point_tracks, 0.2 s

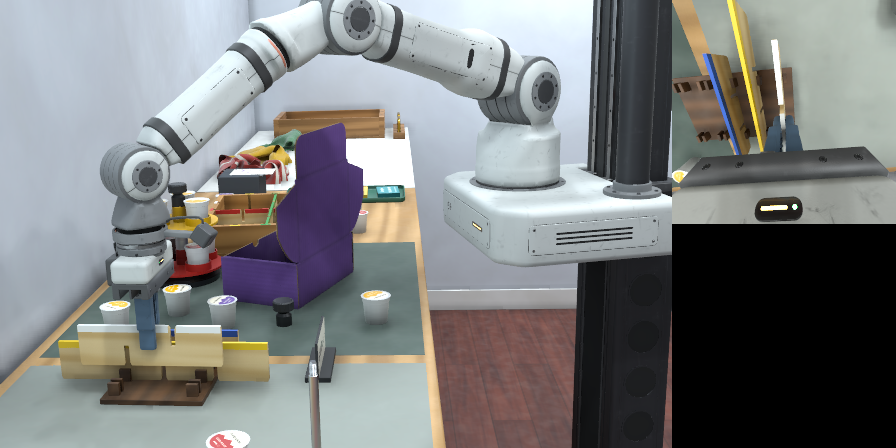R -246 151 1151, 3 97 25, -11 25 -96, 4. Base. Camera 509, -3 -97 -25
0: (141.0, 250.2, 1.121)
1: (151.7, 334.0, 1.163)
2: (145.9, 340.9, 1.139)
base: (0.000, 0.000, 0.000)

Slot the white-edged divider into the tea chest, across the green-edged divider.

0: (143.1, 208.7, 1.125)
1: (153.9, 294.3, 1.164)
2: (147.8, 299.3, 1.145)
